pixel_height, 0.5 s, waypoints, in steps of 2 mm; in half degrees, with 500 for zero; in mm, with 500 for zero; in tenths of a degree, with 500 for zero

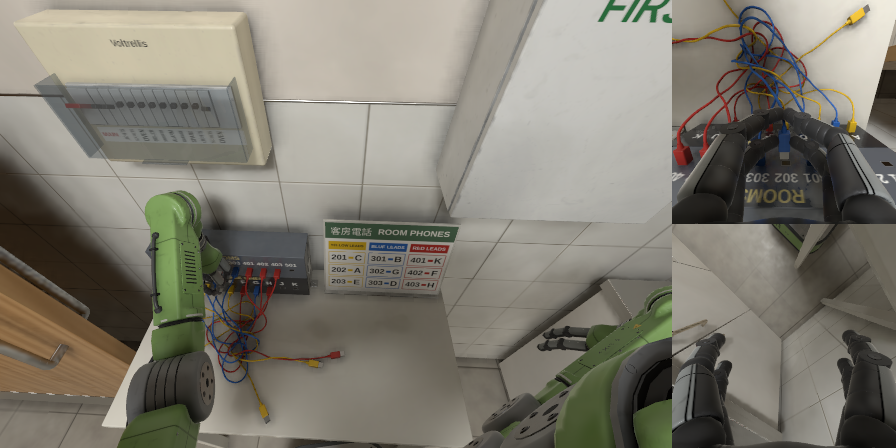R 535 678 189, 0 100 0, -72 0 69, 126, tips 18 -74 147, 18 74 147, -18 74 147, -18 -74 147. L -310 656 373, 0 100 -6, -100 1 7, 0, tips 18 5 146, 18 -7 147, -18 -13 147, -18 14 147. Base. Camera 1658, 0 75 66, 100 0 0

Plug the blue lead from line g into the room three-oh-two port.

R581364490 L215283495500500501501t500498498i500505497m500506498r500494498
